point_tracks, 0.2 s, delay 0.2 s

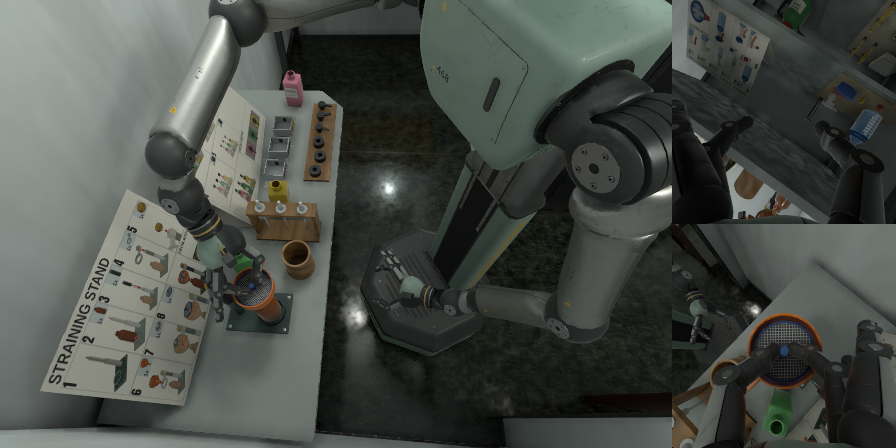R -177 125 769, 40 76 52, -75 60 -30, 7, tips 0 -13 145, 23 86 142, 0 12 146, -23 78 145. L 126 184 1129, -83 -13 55, -12 99 5, 71, tips 0 46 145, 23 -102 129, 0 -43 147, -23 -102 129. Base. Camera 1794, -6 -47 -88
0: (216.8, 240.8, 0.708)
1: (254.8, 279.0, 0.773)
2: (244.3, 287.4, 0.765)
3: (0.000, -0.013, 0.145)
4: (0.023, 0.086, 0.142)
5: (0.000, 0.012, 0.146)
6: (-0.023, 0.078, 0.145)
10: (413.7, 292.4, 1.063)
11: (374.7, 298.1, 1.132)
12: (378.3, 268.6, 1.127)
13: (0.000, 0.046, 0.145)
14: (0.023, -0.102, 0.129)
15: (0.000, -0.043, 0.147)
16: (-0.023, -0.102, 0.129)
base: (0.000, 0.000, 0.000)

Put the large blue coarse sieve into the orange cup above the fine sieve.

0: (217.0, 240.8, 0.706)
1: (255.5, 278.7, 0.773)
2: (243.9, 287.9, 0.764)
3: (0.000, -0.014, 0.145)
4: (0.023, 0.087, 0.141)
5: (0.000, 0.013, 0.146)
6: (-0.023, 0.077, 0.145)
10: (413.7, 292.4, 1.063)
11: (374.7, 298.2, 1.132)
12: (378.4, 268.6, 1.127)
14: (0.023, -0.102, 0.130)
15: (0.000, -0.044, 0.147)
16: (-0.023, -0.103, 0.129)
